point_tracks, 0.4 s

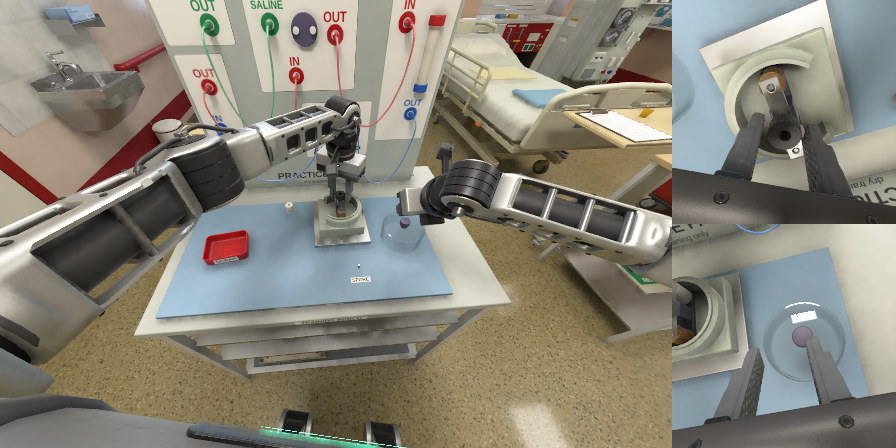R 173 -37 521, -6 7 100, 100 -7 6, 38. L 12 -82 609, 0 66 75, -89 -34 31, 35. Base. Head 6 48. Camera 533, 0 -66 -75
0: (435.4, 197.8, 0.401)
1: (397.1, 208.1, 0.519)
2: (421.6, 206.4, 0.522)
10: (340.1, 153.4, 0.519)
11: (330.5, 189.9, 0.617)
12: (348.7, 196.1, 0.600)
base: (0.000, 0.000, 0.000)
head: (0.107, 0.845)

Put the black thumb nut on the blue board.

0: (435.3, 197.8, 0.401)
1: (397.1, 208.1, 0.519)
2: (421.6, 206.4, 0.523)
10: (340.0, 153.5, 0.519)
11: (336.1, 191.8, 0.612)
12: (342.8, 194.1, 0.606)
